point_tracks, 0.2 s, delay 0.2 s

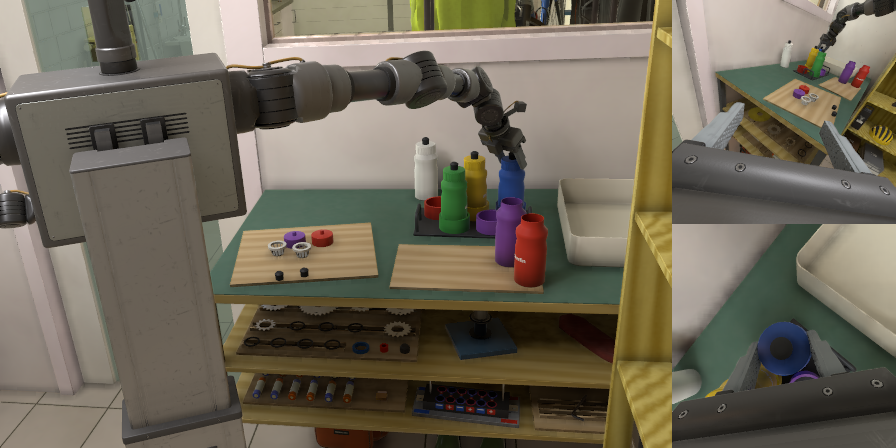R 477 -169 1887, 46 60 65, 65 28 -71, 56. L -574 -46 1715, 89 -8 44, 44 35 -83, 96. Base. Camera 830, -7 -91 -41
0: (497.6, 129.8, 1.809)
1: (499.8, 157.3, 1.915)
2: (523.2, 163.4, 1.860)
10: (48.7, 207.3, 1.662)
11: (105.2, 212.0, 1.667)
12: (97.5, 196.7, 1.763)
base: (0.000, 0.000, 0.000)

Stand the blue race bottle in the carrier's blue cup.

0: (497.6, 129.9, 1.809)
1: (496.8, 156.5, 1.922)
2: (526.6, 164.2, 1.853)
